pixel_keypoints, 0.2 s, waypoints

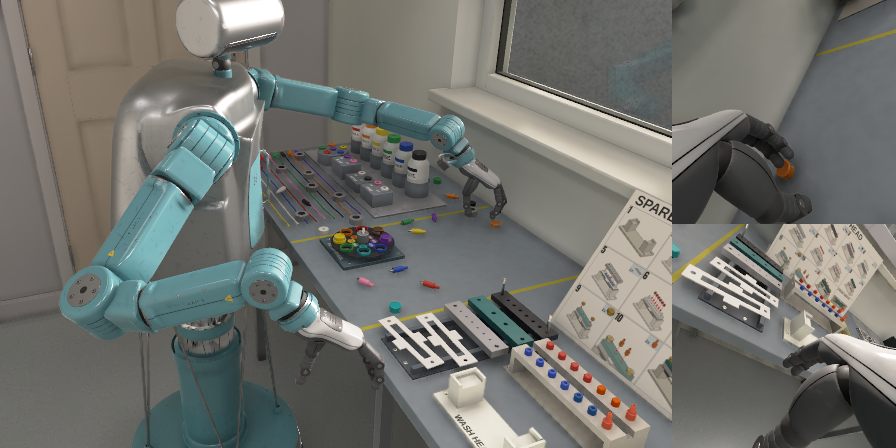R 3 246 995, -1 89 45, 100 1 1, 96, tips 15 -12 123, 23 106 124, 6 106 125. L 366 -31 1576, -2 89 45, -98 -10 16, 44, tips 15 -18 125, 24 -76 125, 7 -77 126. Base. Camera 725, 1 -89 -45

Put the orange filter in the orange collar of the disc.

R502635500 L662414507641477508670482506t500500500i500500500m500500500 B500500500
